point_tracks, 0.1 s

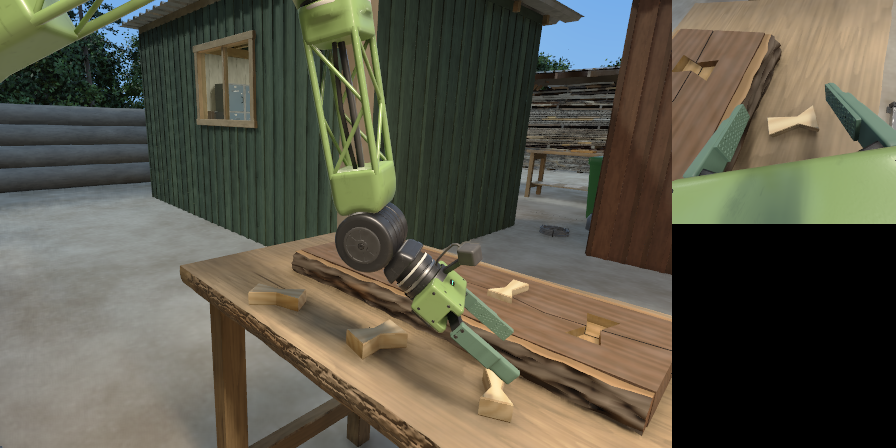R 234 174 562, 75 65 -12, -33 22 -92, 104. Base. Camera 1245, 3 -97 -25
0: (435.9, 289.8, 0.576)
1: (500.9, 327.5, 0.618)
2: (505.2, 372.5, 0.505)
base: (0.000, 0.000, 0.000)

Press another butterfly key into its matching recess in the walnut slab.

0: (435.9, 289.2, 0.577)
1: (500.9, 326.9, 0.619)
2: (505.0, 371.7, 0.506)
